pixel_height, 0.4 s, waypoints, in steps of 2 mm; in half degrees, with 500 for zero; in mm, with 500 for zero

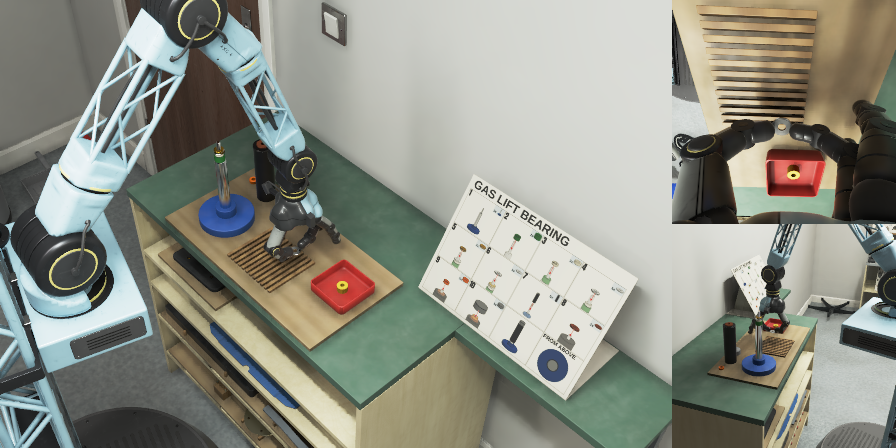R -90 1406 1373, 0 100 0, 75 0 66, 17, tips 0 -24 158, 30 98 175, 0 17 160, -30 98 175. Camera 2269, 0 69 72, 100 0 0

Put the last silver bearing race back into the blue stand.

R278213473500512501485t500505498i500497501m500492496r500497501
